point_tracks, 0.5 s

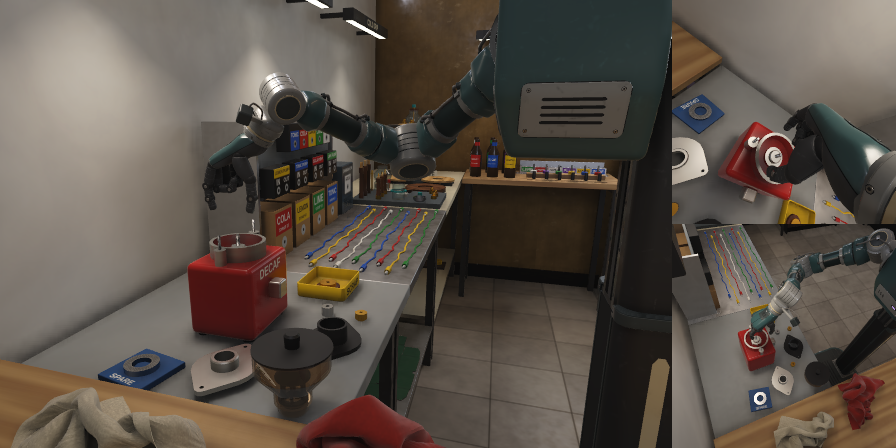R -199 -36 907, -1 97 24, -95 -9 32, 43, tips 15 6 124, 14 87 125, 6 43 74, -10 40 66, -22 40 59. Base. Camera 1167, -1 -97 -25
0: (226.7, 139.5, 0.878)
1: (244.6, 205.0, 0.897)
2: (215.2, 202.5, 0.917)
3: (0.015, 0.006, 0.124)
4: (0.014, 0.087, 0.125)
5: (0.006, 0.043, 0.074)
6: (-0.010, 0.040, 0.066)
7: (-0.022, 0.040, 0.059)
base: (0.000, 0.000, 0.000)

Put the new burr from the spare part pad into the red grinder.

0: (173.9, 171.8, 0.805)
1: (194.2, 242.3, 0.825)
2: (163.2, 238.5, 0.845)
3: (0.015, 0.007, 0.124)
4: (0.015, 0.087, 0.125)
5: (0.006, 0.043, 0.075)
